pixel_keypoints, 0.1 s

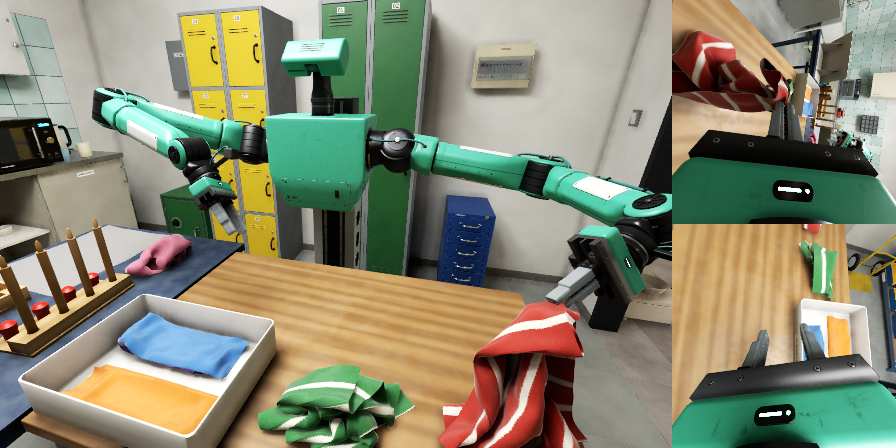R -230 10 729, 53 85 -6, -13 1 -99, 46. L 337 115 479, -82 56 -10, -54 -83 -16, 3. Base. Camera 516, 0 -93 -38

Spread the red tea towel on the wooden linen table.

R373440500 L778510500714567511724588507 B500500500
